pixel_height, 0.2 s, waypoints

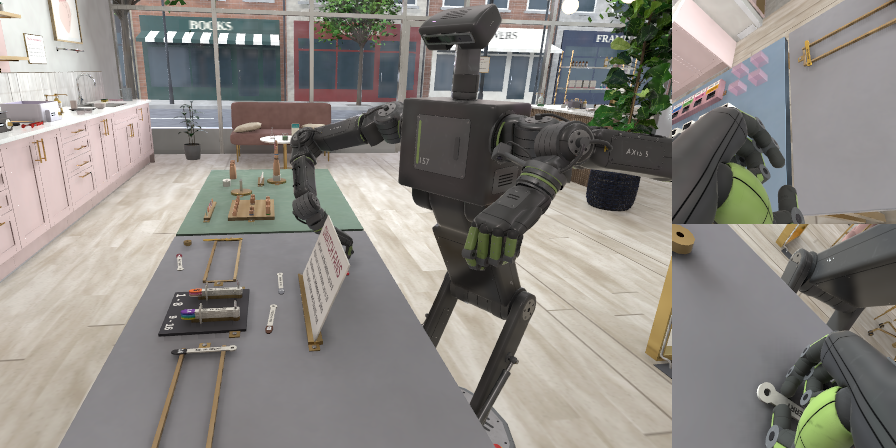R 17 565 1295, 0 100 -1, 95 1 30, 1, tips 18 34 106, 18 57 107, 6 44 67, -10 41 60, -22 41 54. L 248 294 657, 0 100 -1, 88 1 47, 8, tips 17 -30 107, 18 -64 108, 7 -43 74, -10 -40 66, -22 -39 60. Base. Camera 561, 1 32 95, 100 -2 0

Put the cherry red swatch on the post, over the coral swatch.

R337256016500499500499t501502499i501497499m500500500r500500500l501500501 L489270266500500500499t500500500i500500500m500500500r500500500l501500500 B500500500
